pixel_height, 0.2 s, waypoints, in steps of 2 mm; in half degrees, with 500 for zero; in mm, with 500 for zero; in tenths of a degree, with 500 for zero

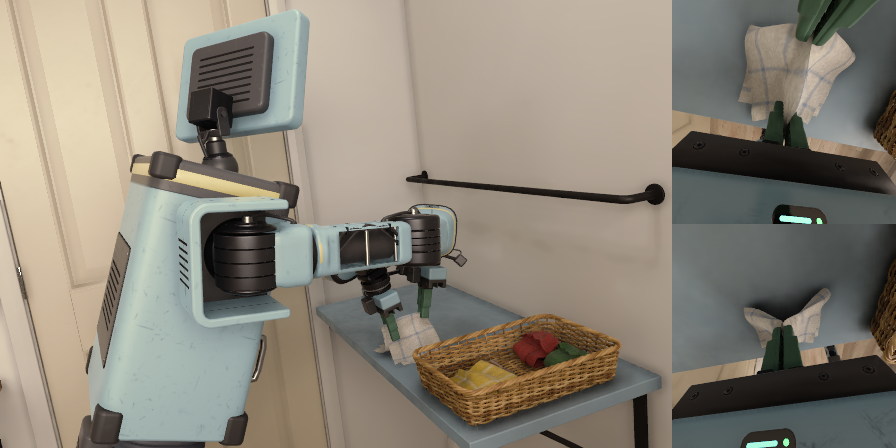R 156 463 1258, -18 98 -7, 35 0 -94, 2. L 76 499 1231, 20 98 8, 35 1 -94, 3. Base. Camera 1352, -2 17 98, 99 13 0

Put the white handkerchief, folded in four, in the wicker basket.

R422308448502499501498 L392329432502500501497 B500500500
